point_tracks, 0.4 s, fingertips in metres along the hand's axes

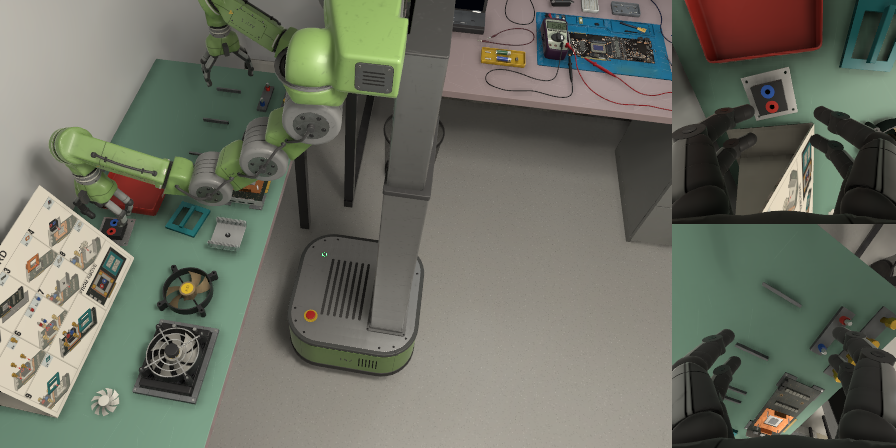R -324 -453 1766, 0 58 82, 93 -29 21, 110, tips 18 -63 146, 18 63 147, -18 63 147, -18 -63 147. L -569 -25 1479, 1 58 82, 95 25 -19, 63, tips 18 39 141, 18 -40 141, -18 -40 141, -18 40 141. Base. Camera 1295, 0 -58 -82
0: (221.0, 39.3, 1.668)
1: (206.2, 77.7, 1.753)
2: (248.1, 67.5, 1.779)
3 thumb: (0.018, -0.063, 0.146)
4 index: (0.018, 0.063, 0.147)
5 middle: (-0.018, 0.063, 0.147)
6 ring: (-0.018, -0.063, 0.147)
10: (92.4, 183.0, 1.381)
11: (123.6, 217.3, 1.471)
12: (94.6, 209.0, 1.487)
13 thumb: (0.018, 0.039, 0.141)
14 index: (0.018, -0.040, 0.141)
15 middle: (-0.018, -0.040, 0.141)
16 ring: (-0.018, 0.040, 0.141)
base: (0.000, 0.000, 0.000)

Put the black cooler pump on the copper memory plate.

0: (221.0, 39.3, 1.668)
1: (206.1, 77.8, 1.752)
2: (248.3, 67.4, 1.779)
5 middle: (-0.018, 0.063, 0.146)
6 ring: (-0.018, -0.064, 0.147)
10: (90.9, 187.6, 1.420)
11: (122.7, 217.6, 1.516)
12: (90.9, 216.0, 1.519)
13 thumb: (0.018, 0.040, 0.141)
